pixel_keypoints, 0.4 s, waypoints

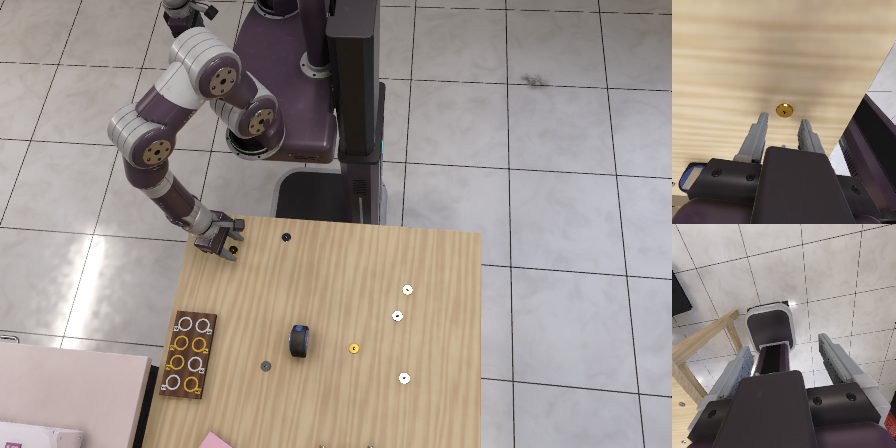R -377 -486 1402, 7 37 93, 10 -93 36, 94. L -260 60 1325, 32 41 85, 28 -90 33, 44. Base. Camera 1260, -7 -37 -93

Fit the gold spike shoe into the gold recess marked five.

R345180500 L375508510403519509394554509 B500500500
